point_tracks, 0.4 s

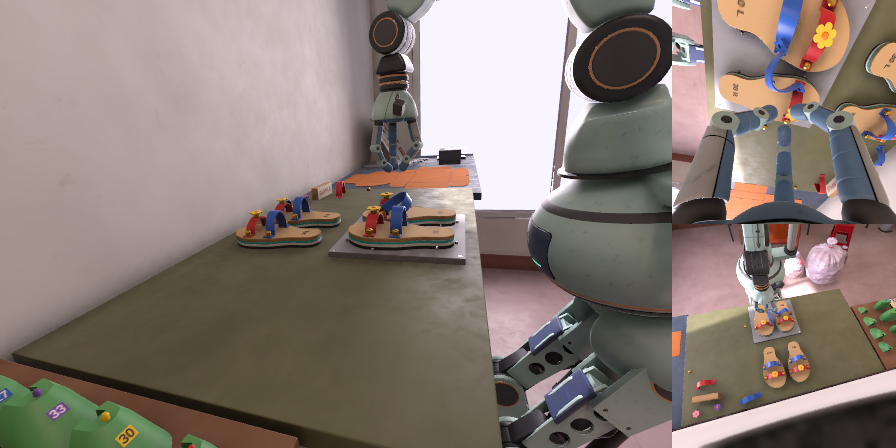R 128 -127 736, 7 96 28, -83 -10 55, 19, tips 0 -17 145, 16 8 145, -15 9 145. Base. Camera 254, -8 -95 -29
0: (392.9, 105.6, 0.703)
1: (402.8, 164.1, 0.725)
2: (386.1, 164.1, 0.747)
3: (0.000, -0.017, 0.145)
4: (0.016, 0.008, 0.145)
5: (-0.015, 0.009, 0.145)
base: (0.000, 0.000, 0.000)

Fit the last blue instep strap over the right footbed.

0: (402.2, 113.4, 0.726)
1: (410.4, 170.0, 0.749)
2: (396.3, 169.2, 0.775)
3: (0.000, -0.018, 0.146)
4: (0.015, 0.009, 0.146)
5: (-0.016, 0.009, 0.146)
